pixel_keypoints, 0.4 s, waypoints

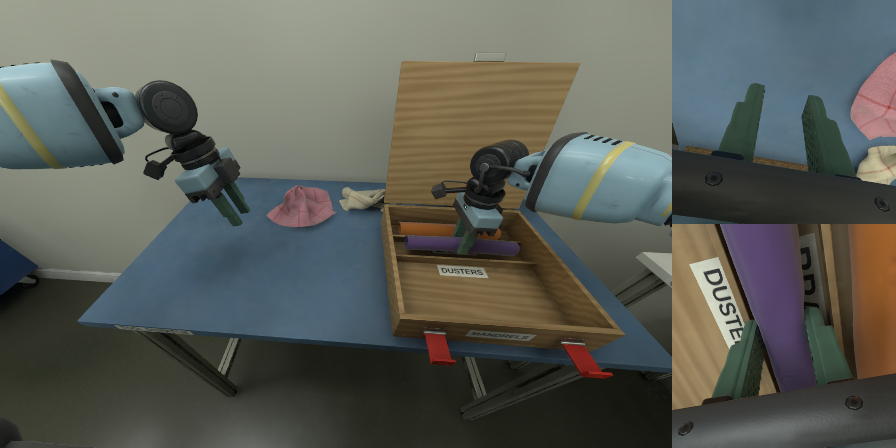R 301 47 544, 0 78 63, 8 -62 78, 31. L -203 -21 469, 26 73 63, 9 -67 74, 30. Base. Head 5 42. Camera 450, 0 -74 -67

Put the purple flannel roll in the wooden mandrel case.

R638472519621536541619527496 L367406498408473499398495499 B500500500 E500500
